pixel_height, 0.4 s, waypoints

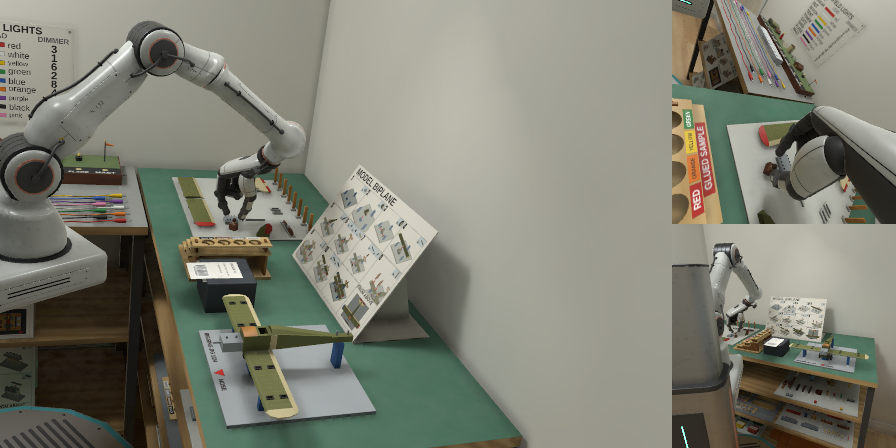R -166 728 1767, 2 99 16, -86 -6 50, 11, tips 21 43 176, 31 89 178, 1 62 106, -16 57 94, -31 56 85. Base. Camera 793, 6 38 92, 99 -16 0

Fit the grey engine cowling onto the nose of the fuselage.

R234215047499496502501t500500500i499501500m500500499r500500500l500500500 B500500500
